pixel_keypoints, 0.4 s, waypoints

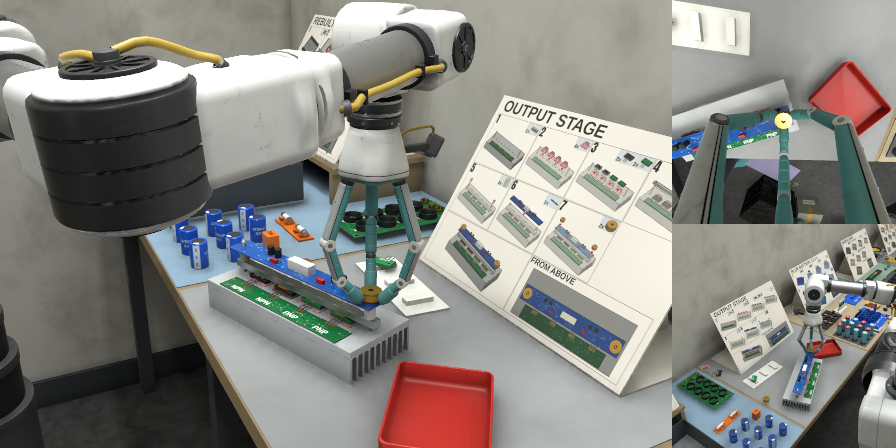R 42 80 802, 0 93 36, -4 36 -93, 21, tips 0 -18 199, 14 9 200, -14 8 199. Base. Camera 1246, 0 -93 -36

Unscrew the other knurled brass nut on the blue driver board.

R535456501524594485544601517t500512496i485486493m516492494 B500500500
